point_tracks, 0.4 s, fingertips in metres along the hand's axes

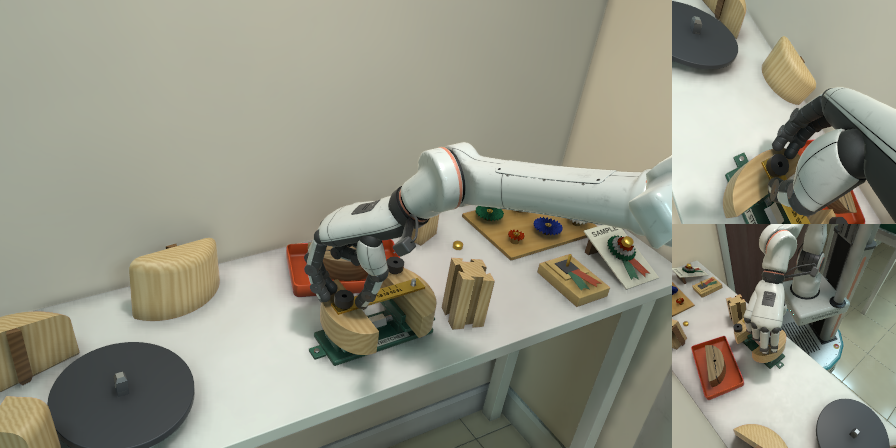R 14 113 1174, -7 81 58, -88 -31 35, 37, tips 16 38 176, 34 96 178, 9 96 178, -14 57 94, -31 56 84. Base. Camera 1681, 6 -82 -57
0: (349.0, 233.2, 1.104)
1: (359.2, 299.1, 1.164)
2: (327.8, 286.8, 1.183)
3 thumb: (0.016, 0.038, 0.176)
4 index: (0.034, 0.096, 0.178)
5 middle: (0.009, 0.096, 0.178)
6 ring: (-0.014, 0.057, 0.094)
7 little: (-0.031, 0.056, 0.084)
base: (0.000, 0.000, 0.000)

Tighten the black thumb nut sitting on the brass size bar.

0: (349.1, 233.4, 1.104)
1: (357.5, 298.5, 1.165)
2: (329.8, 287.6, 1.182)
3 thumb: (0.022, 0.041, 0.176)
4 index: (0.033, 0.091, 0.178)
5 middle: (0.009, 0.091, 0.178)
6 ring: (-0.014, 0.057, 0.093)
7 little: (-0.030, 0.056, 0.084)
